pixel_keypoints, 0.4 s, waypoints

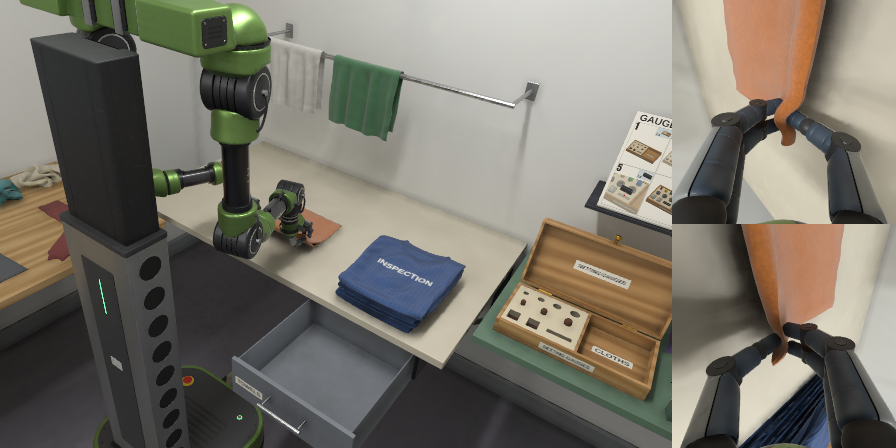R -107 43 1771, 31 35 89, 47 -87 18, 2, tips 0 -12 144, 12 7 145, -12 8 145. L -303 -39 1872, 30 35 89, -46 87 -18, 1, tips 0 11 143, 12 -8 145, -12 -7 145. Base. Camera 1854, 8 -84 -53

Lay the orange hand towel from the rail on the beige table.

R443518478455541479457536478t500511495i500490496m500490496 L390480479404504480405501479t500488495i500510496m500509496 B500500500
